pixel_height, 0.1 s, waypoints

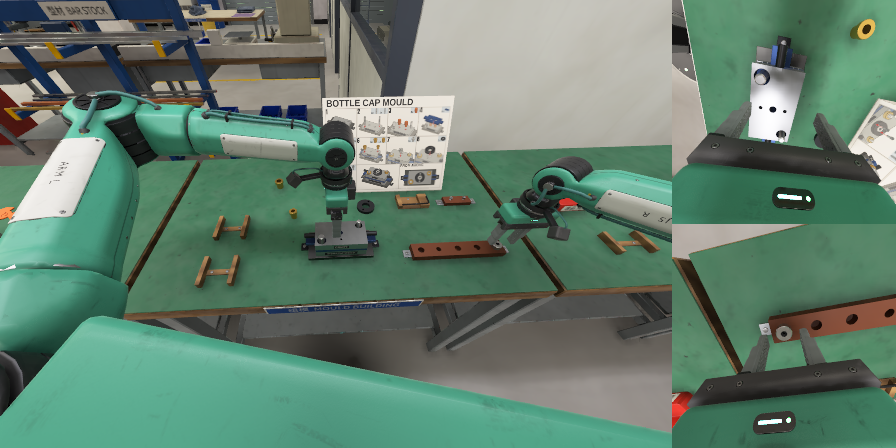R 450 494 359, 1 100 0, -100 1 -5, 46. L -2 442 392, -1 100 0, -5 0 100, 93. Camera 549, 0 77 64, 100 0 0

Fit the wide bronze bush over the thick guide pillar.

R501238055499499501500 L322205107499500499492
